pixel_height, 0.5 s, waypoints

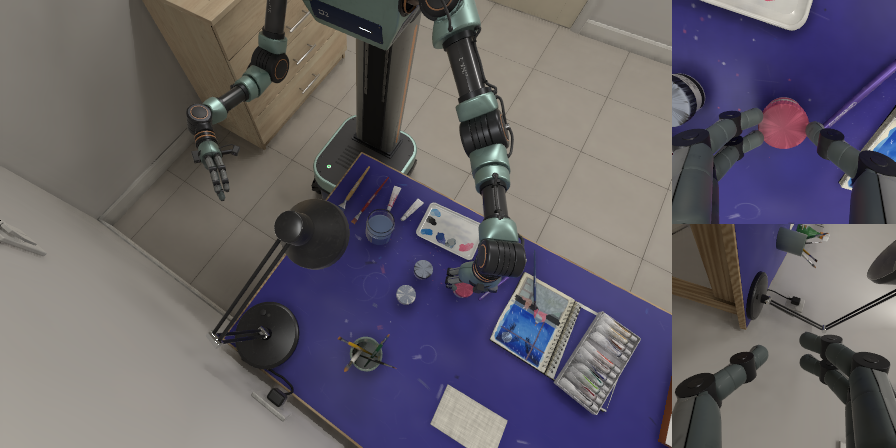R -356 795 436, 35 12 -93, 35 -94 1, 29, tips 0 -23 145, 12 22 147, -12 22 146. L 283 896 193, 0 100 -1, 96 0 -29, 39, tips 0 29 145, 12 -27 146, -12 -27 146. Camera 940, -5 92 39, 100 6 0

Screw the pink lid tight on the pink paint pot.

R221192142500500500500t500500500i500500500m500499500 L462285018501533500483t500493498i500505499m500505500
